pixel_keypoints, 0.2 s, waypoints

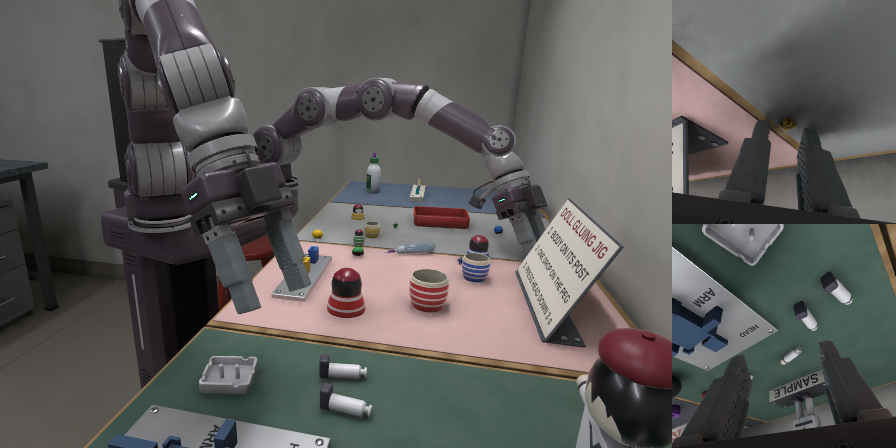R -64 64 445, 35 94 -4, 65 -22 73, 57. L 393 48 868, 28 94 -18, 84 -15 52, 25. Base. Camera 324, 1 -95 -30

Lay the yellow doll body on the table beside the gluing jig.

R395428500405613500463577500 L678457500706539500692545500 B500500500
